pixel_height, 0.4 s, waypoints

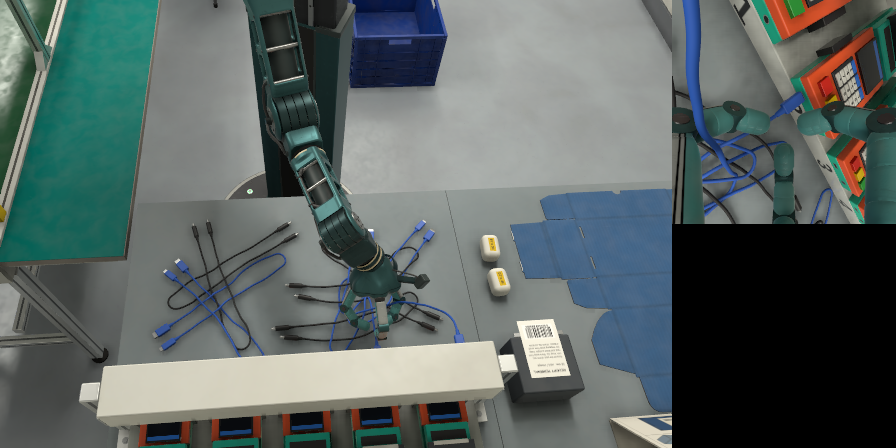R 123 1011 377, 10 78 -62, -79 -32 -52, 27, tips 0 -22 137, 19 11 136, -19 11 136. Base. Camera 1086, 4 85 52, 100 -4 0

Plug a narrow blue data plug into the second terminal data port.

R376333070500502499499t500502500i500500500m501500500 B500500500
